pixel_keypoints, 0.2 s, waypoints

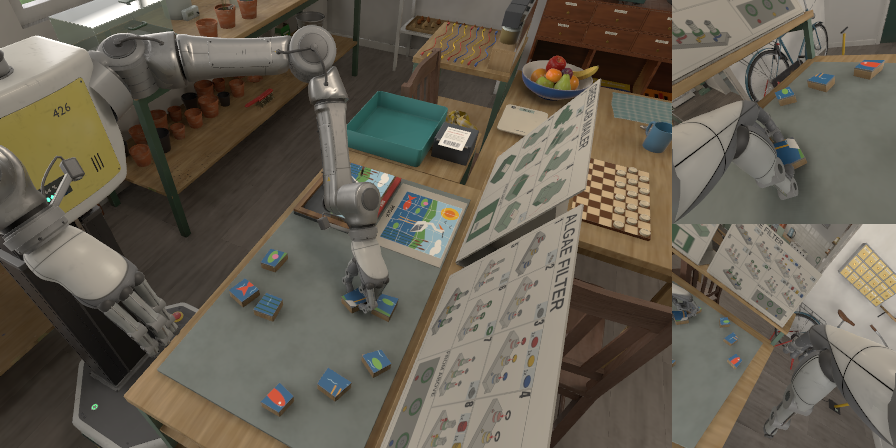R -275 121 573, -1 71 70, 89 33 -32, 104, tips 9 -10 133, 25 112 135, 7 113 135, -11 113 131. L 45 175 974, -24 78 58, -52 -61 60, 22, tips 15 -23 122, 18 -76 123, 7 -47 76, -11 -44 67. Base. Camera 835, 1 -71 -70

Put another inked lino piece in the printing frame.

R263545500 L533554499516604494522617503t500488498i501511497m500500497r500500497 B500500500
